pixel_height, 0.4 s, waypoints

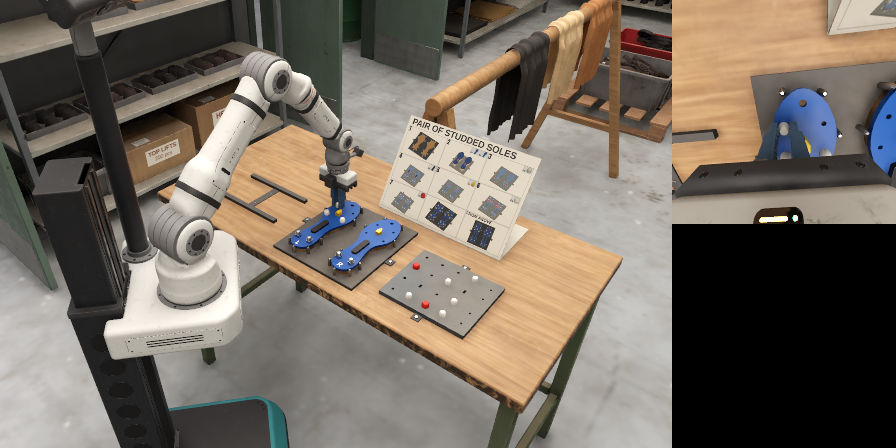R 7 989 1448, 1 100 1, 76 0 -65, 15. Base. Camera 1022, 0 59 80, 100 0 0

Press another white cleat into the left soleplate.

R337205022500500500485 B500500500
